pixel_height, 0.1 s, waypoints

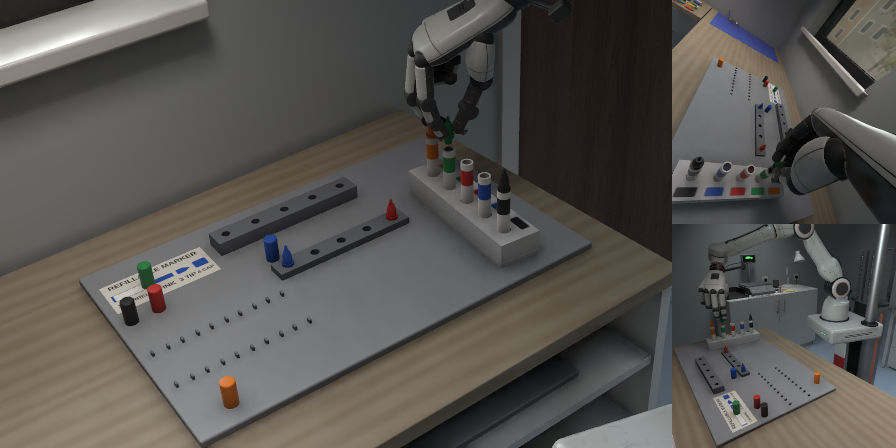R 100 696 1253, -5 100 3, -100 -5 -6, 4, tips 21 52 177, 34 78 178, 9 76 179, -14 58 90, -30 56 81. Base. Camera 858, -5 56 82, 100 9 0

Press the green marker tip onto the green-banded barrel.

R448125155503500499496t500503499i499499500m500498499r500500500l500500500 B500500500
